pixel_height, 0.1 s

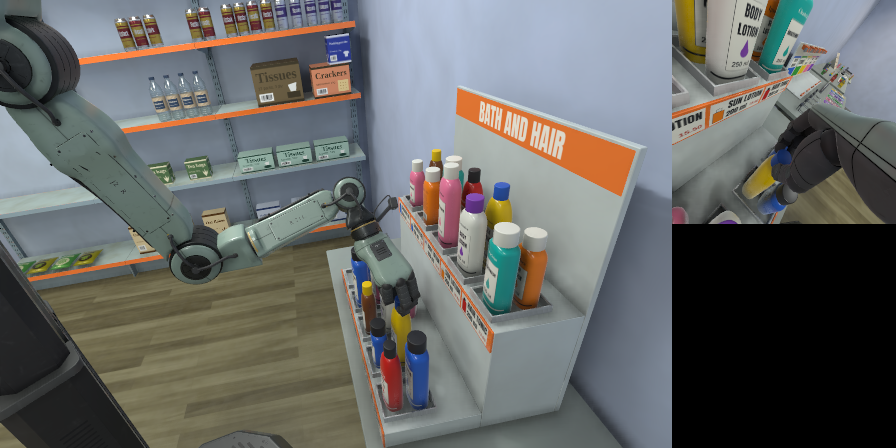R 79 558 594, 10 99 3, 39 -2 -92, 17, tips 20 38 148, 31 74 149, 8 75 150, -14 51 67. Base. Camera 748, -6 50 86, 99 12 0

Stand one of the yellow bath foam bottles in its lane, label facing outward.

R399299190500500500487t500499500i500501500m500501500r500500500 B500500500
